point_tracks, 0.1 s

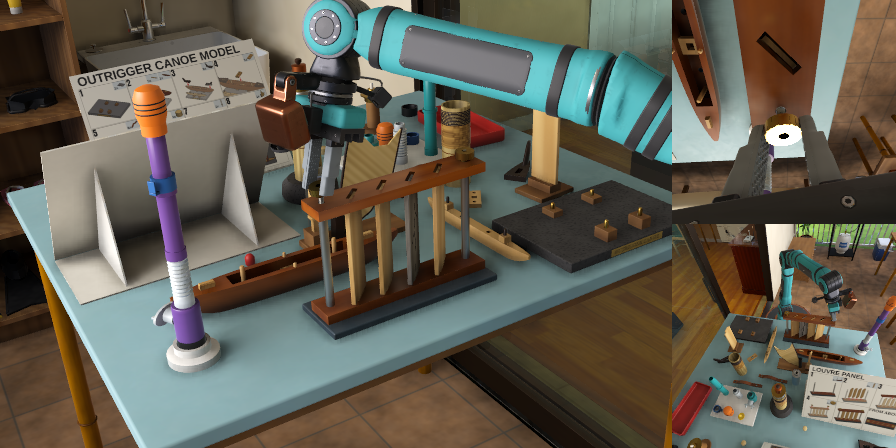R -26 -58 1242, -14 96 26, 67 29 -69, 28. Camera 724, -7 -90 -44
0: (328.6, 101.1, 1.211)
1: (306.8, 178.9, 1.259)
2: (328.4, 187.3, 1.226)

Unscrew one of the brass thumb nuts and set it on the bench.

0: (337.3, 98.4, 1.219)
1: (314.2, 178.1, 1.247)
2: (323.2, 181.6, 1.233)
